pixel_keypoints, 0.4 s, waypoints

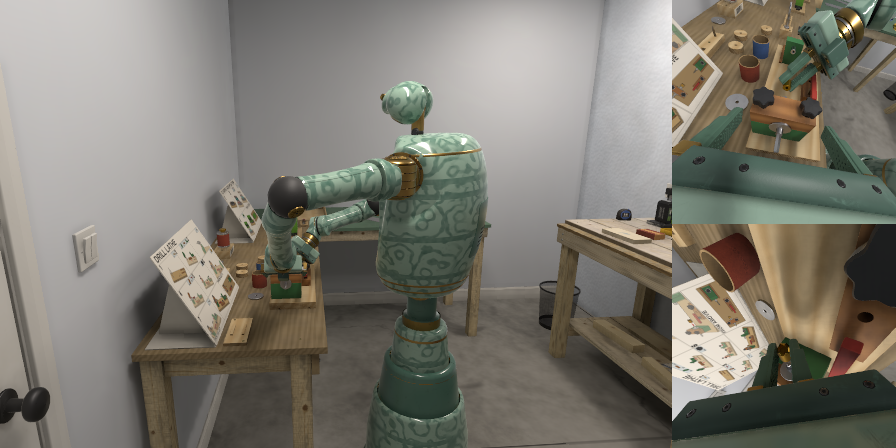R -171 169 1544, -54 77 -35, 75 63 21, 17. L -164 158 1408, -5 35 94, 100 -3 6, 110. Base. Camera 619, -1 -97 -24

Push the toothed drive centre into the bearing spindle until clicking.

R463526488448570493453573490 L446557500 B500500500
